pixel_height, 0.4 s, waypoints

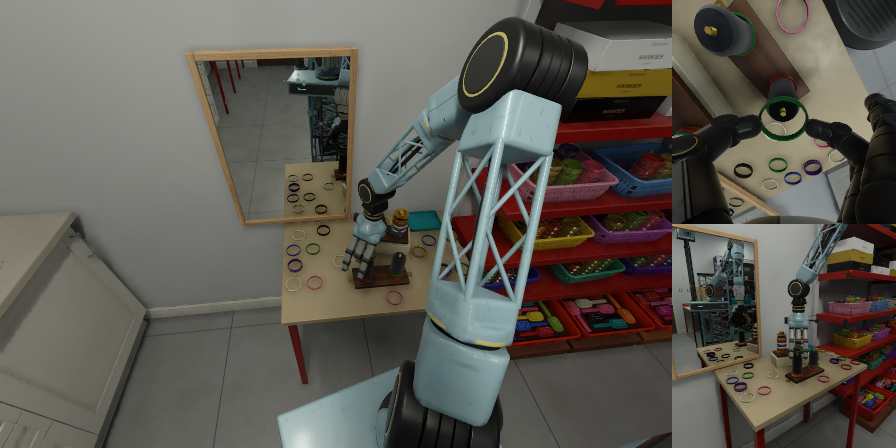R 112 794 653, -1 100 -2, -57 -2 -82, 48, tips 0 -37 160, 30 100 174, 0 34 162, -30 97 175. Base. Camera 955, 0 71 71, 100 0 0

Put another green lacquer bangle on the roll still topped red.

R366257129500500499484t500515494i500495502m500478491r500498501 B500500500
